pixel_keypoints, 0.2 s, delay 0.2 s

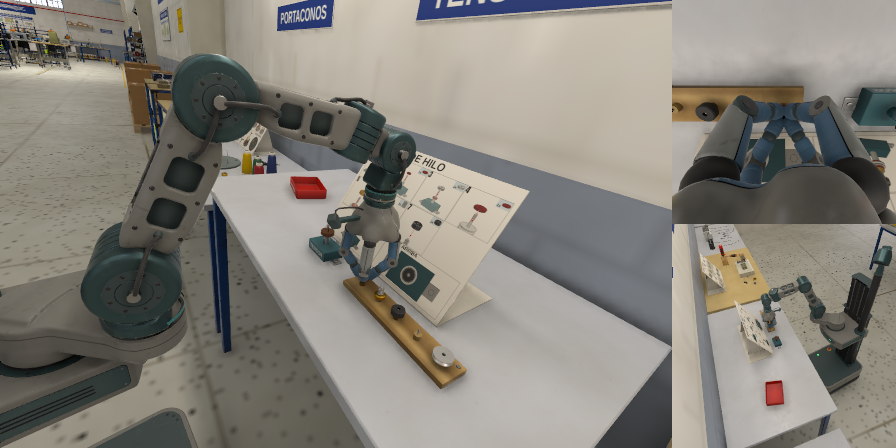R 61 101 650, -12 89 44, 23 -41 88, 5, tips 0 -13 156, 12 0 156, 0 12 156, -12 0 156. Base. Camera 415, 12 -89 -44

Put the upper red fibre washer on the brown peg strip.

R538498504527576508528568499t500509493i483500488m500482486r517500488 B500500500
